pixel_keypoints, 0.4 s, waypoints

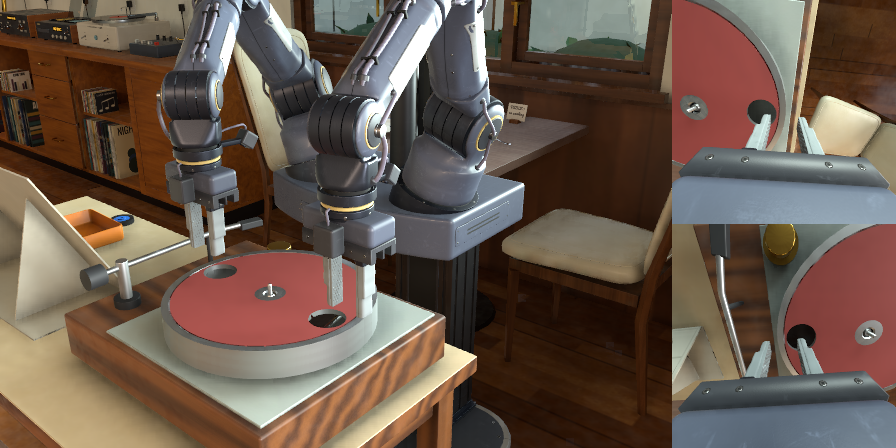R -194 28 1071, 2 93 38, 74 24 -63, 38. L 17 96 890, 3 92 38, 74 24 -63, 38. Base. Camera 593, -3 -93 -37

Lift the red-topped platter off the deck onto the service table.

R364470523 L507546529526683528492660527
